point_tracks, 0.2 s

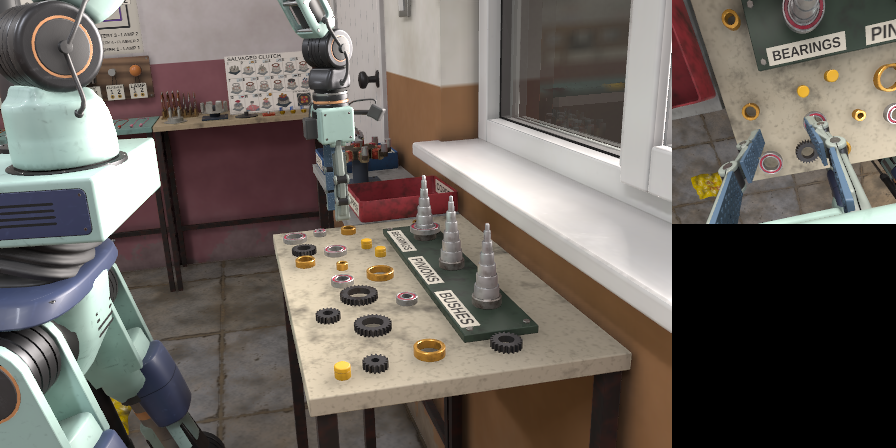R 3 -37 1200, 7 95 30, 22 28 -93, 62. Base. Camera 1206, -6 -95 -30
0: (332.3, 139.2, 1.164)
1: (331.9, 197.6, 1.238)
2: (341.6, 208.7, 1.162)
base: (0.000, 0.000, 0.000)

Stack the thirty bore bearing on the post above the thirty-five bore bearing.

0: (306.5, 145.5, 1.184)
1: (307.2, 202.6, 1.258)
2: (316.0, 213.8, 1.182)
